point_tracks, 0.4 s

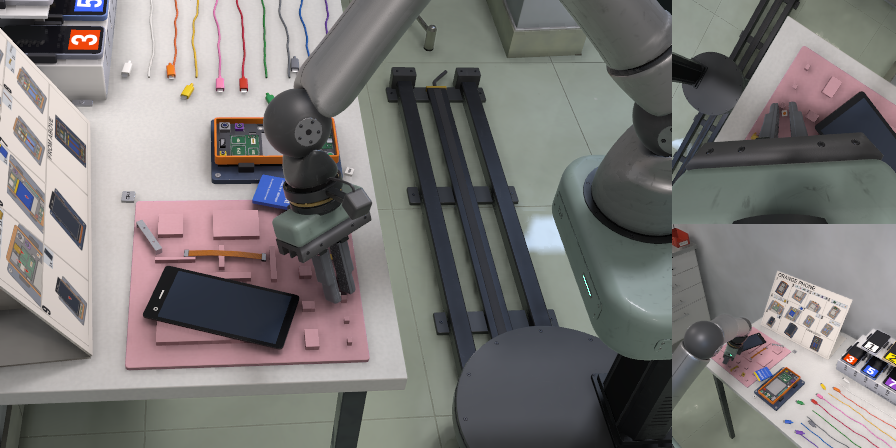R 4 79 1171, 21 86 46, -73 45 -51, 14. Camera 918, 8 -69 -72
0: (316.6, 201.9, 1.116)
1: (348.0, 279.9, 1.180)
2: (328.0, 293.3, 1.163)

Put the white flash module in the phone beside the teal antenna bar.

0: (316.7, 201.9, 1.116)
1: (346.3, 281.2, 1.178)
2: (329.8, 292.1, 1.164)
